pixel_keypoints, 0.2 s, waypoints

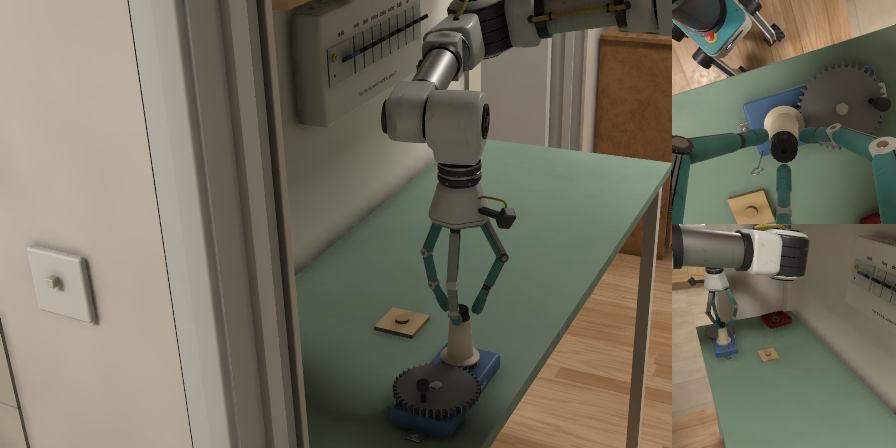R 180 124 1442, 6 91 42, -97 15 -19, 36, tips 0 -24 200, 21 12 199, -21 12 199. Base. Camera 844, -6 -91 -42

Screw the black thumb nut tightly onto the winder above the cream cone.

R622515500641620501603631499t500501500i500500500m500500500 B500500500
